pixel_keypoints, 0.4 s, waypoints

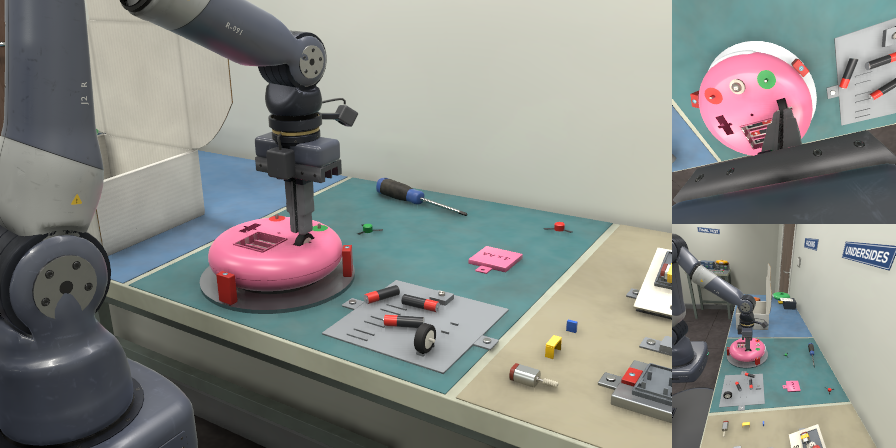R -48 -1 1031, 4 93 36, 81 18 -55, 3. Base. Camera 464, -5 -93 -36

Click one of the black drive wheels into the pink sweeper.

R461376501457499502473505500 B500500500
